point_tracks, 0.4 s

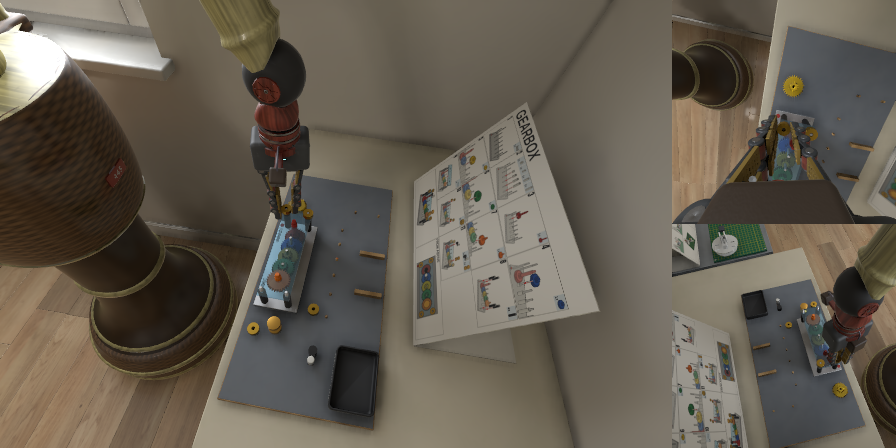R -101 -39 639, -7 57 82, 99 -4 12, 20. Base. Camera 606, 6 -57 -82
0: (281.4, 160.7, 0.541)
1: (275.2, 204.2, 0.637)
2: (295.2, 203.6, 0.641)
base: (0.000, 0.000, 0.000)

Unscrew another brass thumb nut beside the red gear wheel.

0: (281.2, 160.8, 0.540)
1: (276.3, 212.8, 0.624)
2: (293.3, 195.6, 0.652)
